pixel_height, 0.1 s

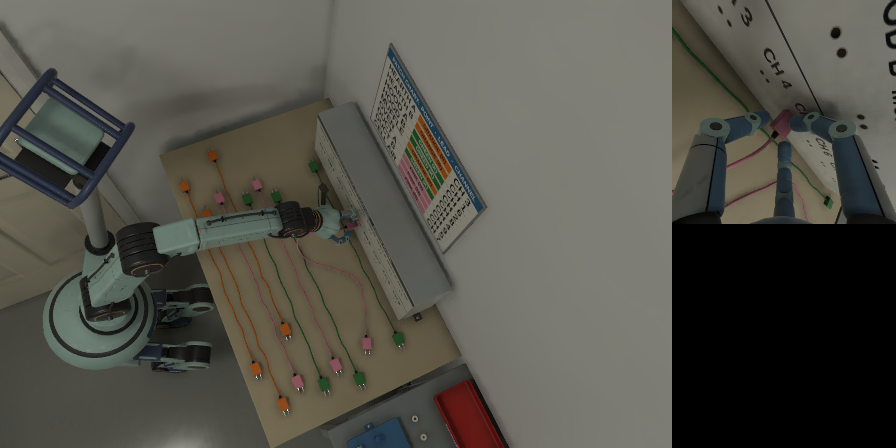R 147 1396 536, 65 71 26, 66 -37 -66, 33, tips 0 -27 146, 14 8 142, -26 16 146. Base. Camera 1478, 8 93 35, 100 -8 0

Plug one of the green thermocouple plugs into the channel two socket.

R339217113500493500506t500499500i508505503m502498500 B500500500
